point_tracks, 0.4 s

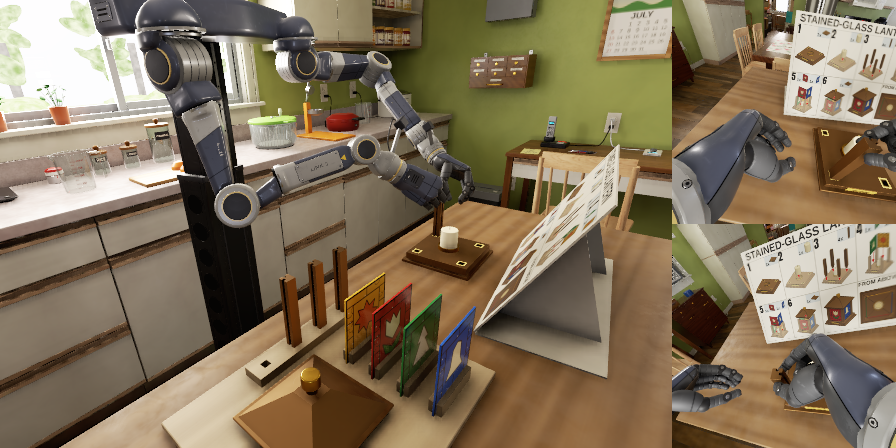R 258 -70 923, 55 32 77, 67 37 -64, 5, tips 13 31 124, 16 58 126, 6 44 68, -9 40 60, -20 35 58. L 330 -76 1025, -16 94 -32, -96 -7 27, 16, tips 15 -31 124, 21 -62 126, 4 -62 125, -12 -63 122, -28 -65 109. Base. Camera 439, -5 -92 -39
0: (420.7, 174.4, 0.830)
1: (434.5, 193.2, 0.930)
2: (443.0, 196.4, 0.915)
3: (0.013, 0.031, 0.124)
4: (0.016, 0.058, 0.126)
5: (0.006, 0.044, 0.068)
6: (-0.009, 0.040, 0.060)
7: (-0.020, 0.035, 0.058)
10: (456.7, 157.3, 1.062)
11: (447.6, 195.2, 1.029)
12: (461.1, 195.8, 1.020)
13: (0.015, -0.031, 0.124)
14: (0.021, -0.062, 0.126)
15: (0.004, -0.062, 0.125)
16: (-0.012, -0.063, 0.122)
17: (-0.028, -0.065, 0.109)
base: (0.000, 0.000, 0.000)

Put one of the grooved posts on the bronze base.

0: (420.9, 167.1, 0.824)
1: (433.4, 186.4, 0.926)
2: (444.7, 190.5, 0.905)
3: (0.014, 0.024, 0.124)
4: (0.016, 0.066, 0.126)
5: (0.006, 0.044, 0.069)
6: (-0.010, 0.040, 0.061)
7: (-0.019, 0.037, 0.058)
